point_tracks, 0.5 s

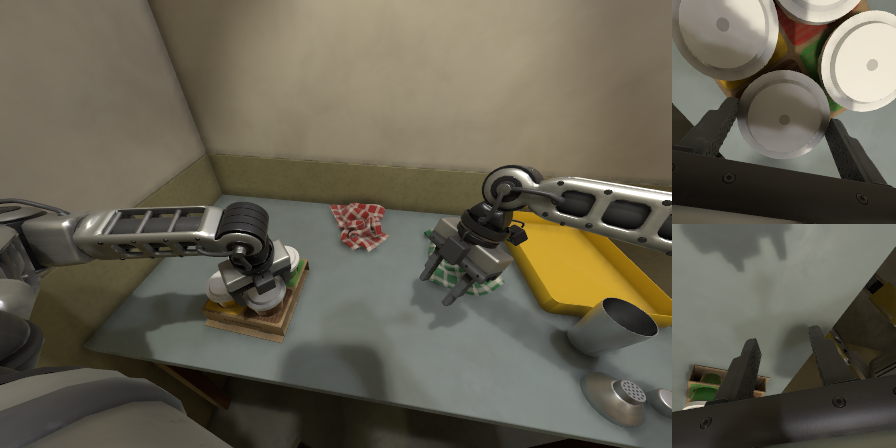R 190 117 434, -28 81 52, 43 59 -68, 48. L -152 136 489, -11 62 78, 84 -36 41, 87. Base. Camera 531, 0 -75 -66
0: (474.4, 235.5, 0.371)
1: (424.0, 272.0, 0.458)
2: (450.7, 300.3, 0.411)
10: (253.8, 259.0, 0.396)
11: (286.5, 275.7, 0.511)
12: (237.7, 299.9, 0.468)
base: (0.000, 0.000, 0.000)

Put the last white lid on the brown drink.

0: (474.4, 235.5, 0.372)
1: (424.0, 272.0, 0.458)
2: (450.7, 300.3, 0.411)
10: (254.2, 259.7, 0.396)
11: (288.6, 275.1, 0.514)
12: (235.3, 301.4, 0.466)
